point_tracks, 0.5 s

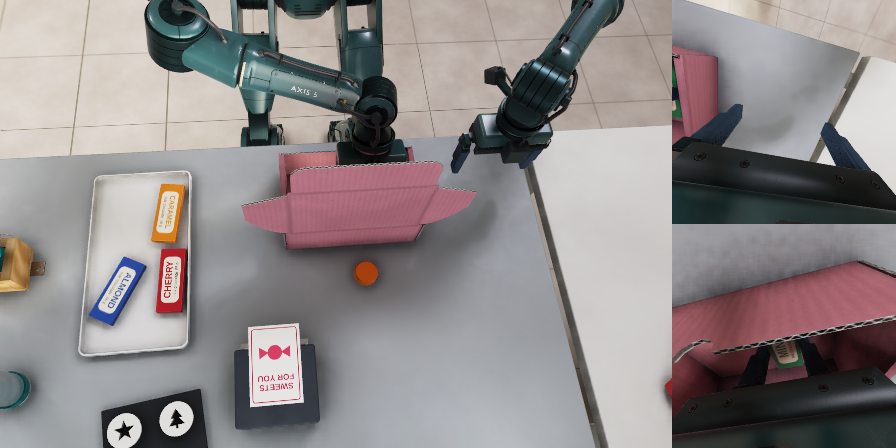R 55 -42 925, -3 67 74, 99 -6 9, 42. L 266 -105 886, -5 38 92, 99 -7 9, 110. Base. Camera 1635, 5 -38 -92
0: (370.8, 147.6, 0.836)
1: (348.5, 200.5, 0.922)
2: (382.3, 198.6, 0.928)
10: (515.0, 122.8, 0.776)
11: (525.3, 159.6, 0.892)
12: (452.3, 164.4, 0.881)
base: (0.000, 0.000, 0.000)

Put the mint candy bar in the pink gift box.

0: (370.8, 148.0, 0.836)
1: (345.2, 201.1, 0.921)
2: (385.6, 198.9, 0.928)
10: (515.0, 122.7, 0.776)
11: (525.3, 159.6, 0.892)
12: (452.3, 164.4, 0.881)
